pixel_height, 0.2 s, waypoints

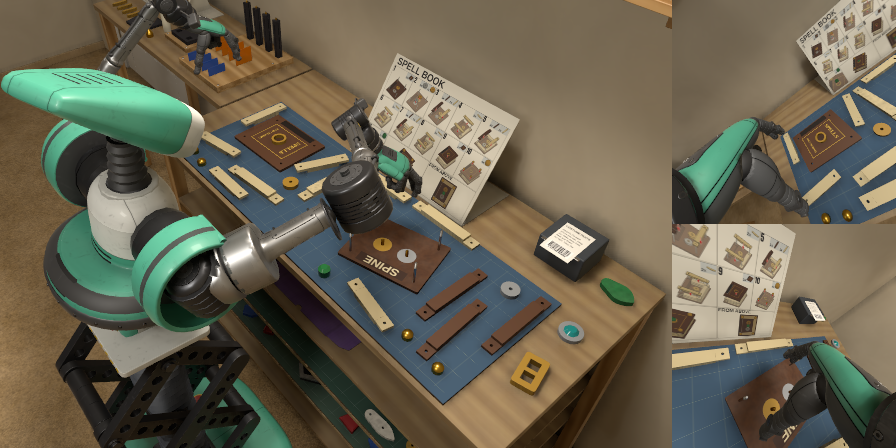R 126 925 1078, -4 100 7, 100 5 -8, 96, tips 15 -12 123, 23 106 124, 6 106 125, -10 40 66, -21 39 59. L -306 775 1397, 0 100 0, -77 0 -63, 96, tips 15 12 123, 23 -106 124, 6 -106 125, -10 -40 66, -21 -39 59. Base. Camera 1081, 0 70 72, 100 0 0

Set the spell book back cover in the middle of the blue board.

R394192166495531501500t500500500i500500500r500500500l500500500 L216061306t500500500i500500500m500500500r500500500l500500500 B500501500
